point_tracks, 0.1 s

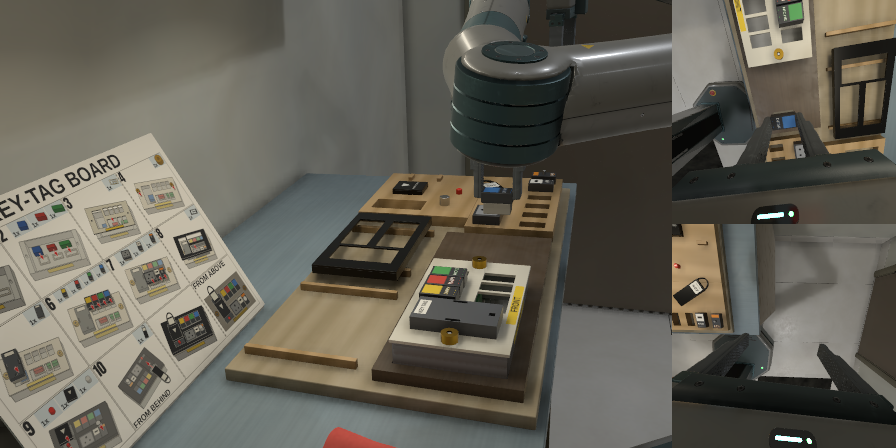R 484 -323 1438, 8 93 36, 47 -35 81, 128. L 243 -52 1003, 8 93 37, -93 -6 36, 45. Base. Camera 469, -7 -93 -36
0: (562.8, 14.4, 1.395)
1: (553.4, 78.6, 1.378)
2: (566.6, 67.0, 1.498)
10: (497.7, 108.9, 0.958)
11: (475.1, 187.2, 1.014)
12: (519.1, 189.0, 0.991)
base: (0.000, 0.000, 0.000)

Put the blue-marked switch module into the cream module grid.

0: (562.7, 14.4, 1.395)
1: (553.3, 78.7, 1.378)
2: (566.5, 67.0, 1.498)
10: (472.4, 122.8, 0.894)
11: (454.4, 206.1, 0.947)
12: (490.8, 208.1, 0.929)
